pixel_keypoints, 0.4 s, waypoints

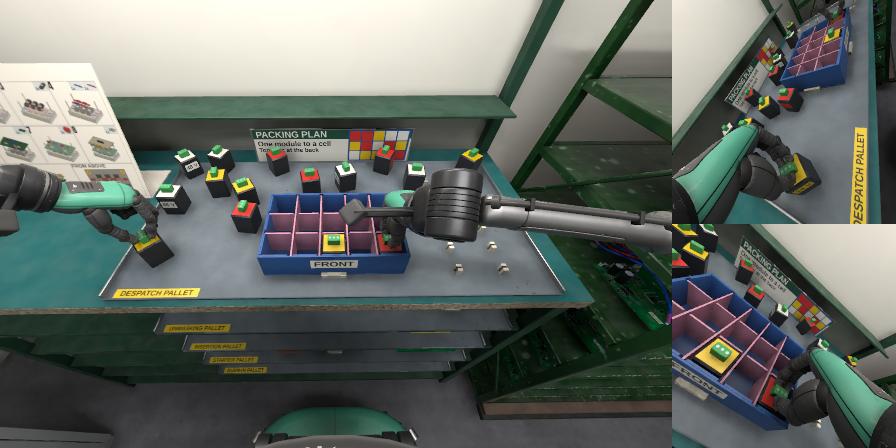R 104 25 479, 1 63 77, -3 -77 63, 8, tips 15 35 124, 24 58 125, 7 58 125, -10 43 56, -22 41 51. L -375 20 488, 0 66 75, -72 52 -46, 11, tips 15 -33 125, 24 -59 126, 7 -59 126, -10 -40 66, -21 -39 59. Base. Head -1 43. Camera 461, 0 -66 -75

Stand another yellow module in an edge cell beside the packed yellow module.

R566449500555525506553512494t501521492i498490496m499490495r500500500l500500500 L256432475296511485307503475t503475490i498511496m499512494r500500495l502499495
